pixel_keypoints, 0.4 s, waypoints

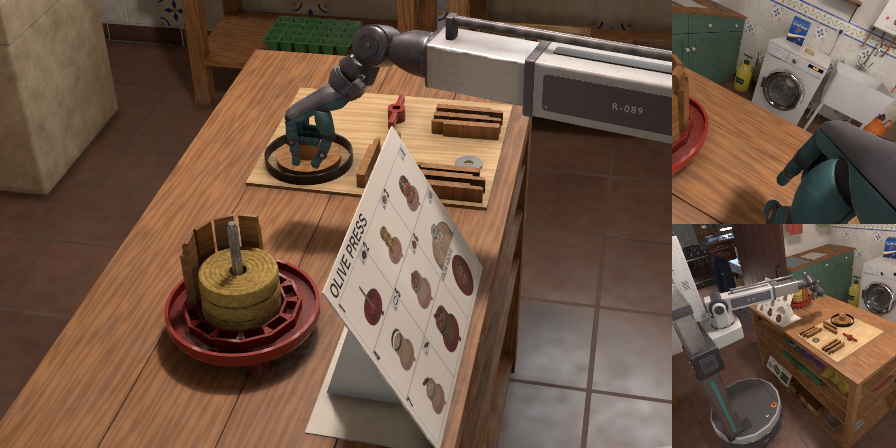R -51 -110 1840, -4 94 35, -97 -12 21, 4, tips 15 31 122, 15 64 123, 7 36 86, -8 31 79, -18 33 70. Base. Camera 1137, -5 -81 -58

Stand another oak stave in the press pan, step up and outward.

R523274571524375560514373559t500500500i500500500m500500500r500500499l500500500 B500500500
